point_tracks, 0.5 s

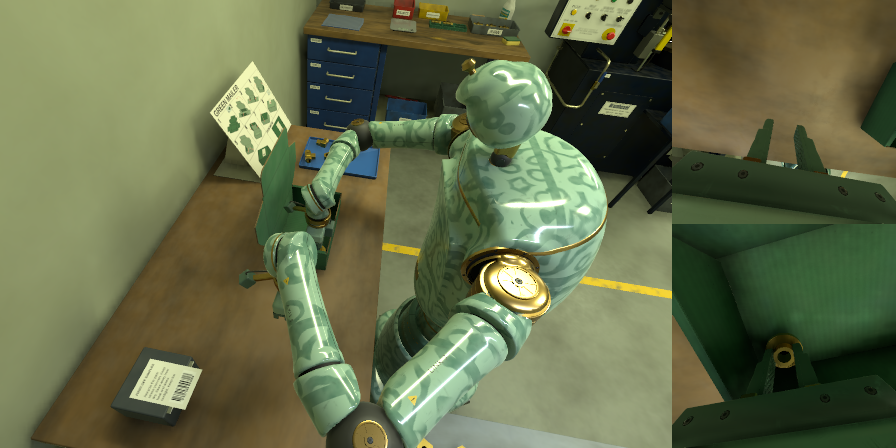R -56 70 984, -6 67 74, 18 -73 66, 25. L -89 191 717, -6 66 75, 20 -72 66, 30. Base. Camera 1609, 7 -67 -74
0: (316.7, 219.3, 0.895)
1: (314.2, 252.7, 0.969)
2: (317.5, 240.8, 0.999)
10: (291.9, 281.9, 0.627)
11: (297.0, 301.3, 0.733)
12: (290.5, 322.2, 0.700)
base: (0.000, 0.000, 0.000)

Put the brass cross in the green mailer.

0: (316.9, 220.4, 0.900)
1: (313.7, 255.8, 0.968)
2: (318.1, 240.1, 1.009)
10: (292.0, 281.8, 0.627)
11: (297.1, 301.2, 0.733)
12: (290.6, 322.1, 0.700)
